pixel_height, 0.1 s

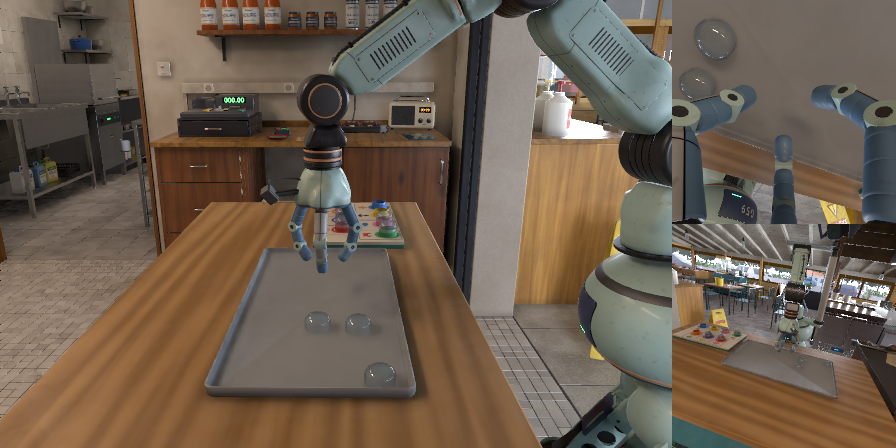R -21 300 791, 0 100 0, 6 0 100, 52, tips 0 -34 146, 29 17 146, -29 17 146. Base. Camera 389, 0 30 96, 100 1 0

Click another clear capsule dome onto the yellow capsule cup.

R319274080499498500501t500500500i500500500m500500500
